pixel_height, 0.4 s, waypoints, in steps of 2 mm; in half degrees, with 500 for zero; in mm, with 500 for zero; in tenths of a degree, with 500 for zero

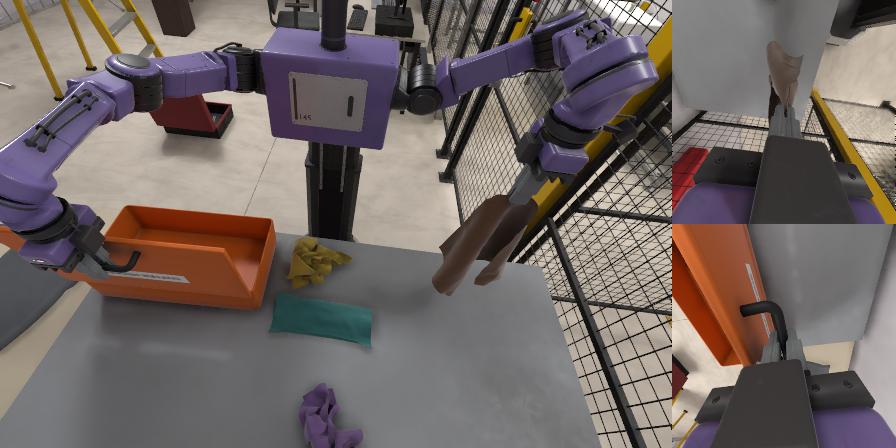R -394 493 277, 0 100 2, -9 2 -100, 12. L 341 378 377, 0 100 1, 15 -1 99, 2. Base. Camera 1657, 4 78 62, 100 -4 0

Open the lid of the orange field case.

R098274579497499499497 L519194640500500500498 B500500500
